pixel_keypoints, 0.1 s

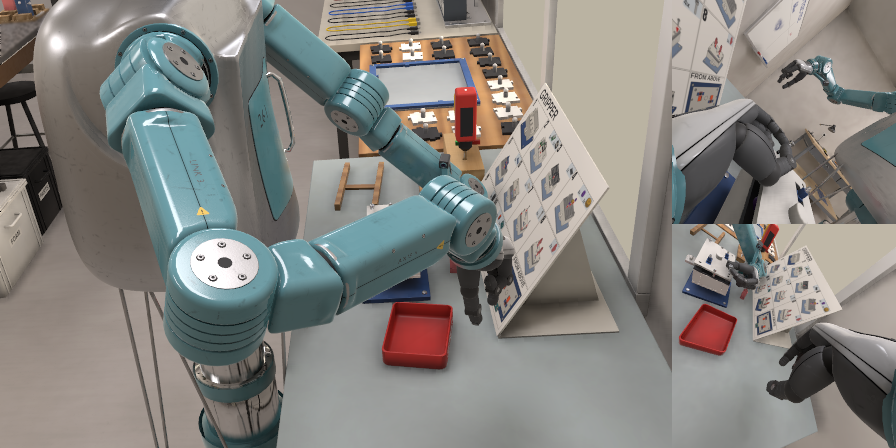R 193 105 982, 9 86 51, 59 -46 66, 17, tips 15 24 124, 15 69 125, 7 44 74. L 123 19 1274, -88 22 -42, -48 -39 79, 0, tips 17 -38 106, 19 -51 108, 7 -44 67. Base. Camera 1599, -9 -86 -51

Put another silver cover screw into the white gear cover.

R648502500639632498654607501t500500500i500500500m500500500 L629493501568512500575521500t500497498i500502499m500500501 B500500500
